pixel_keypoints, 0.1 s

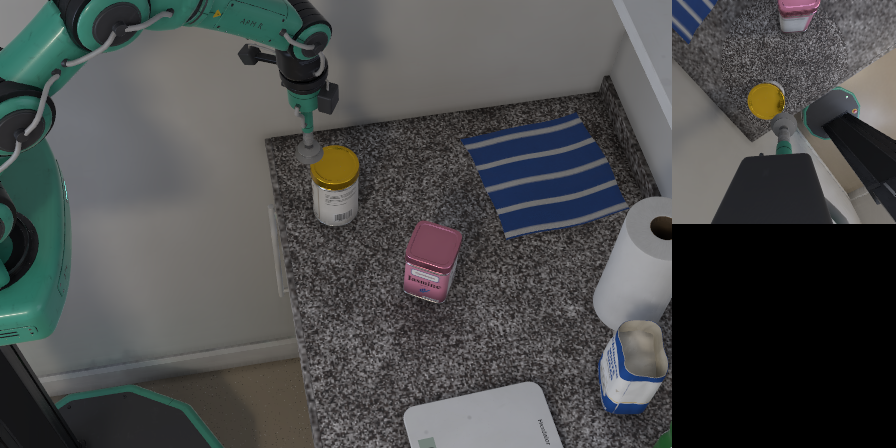R -42 -112 1540, 2 55 84, -37 78 -50, 40. Camera 2327, -1 -55 -84

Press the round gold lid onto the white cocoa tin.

R455320489467374490451417489
